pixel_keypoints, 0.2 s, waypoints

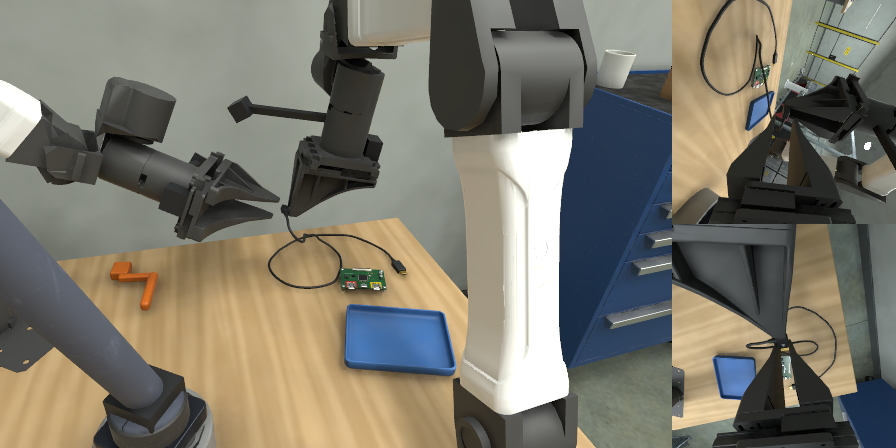R -57 -24 618, -24 85 47, -19 -51 84, 13. L -91 -25 611, 91 38 16, 41 -82 -39, 23. Camera 421, 6 -85 -52

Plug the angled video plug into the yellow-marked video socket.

R476345501459478508457466494 L345417500
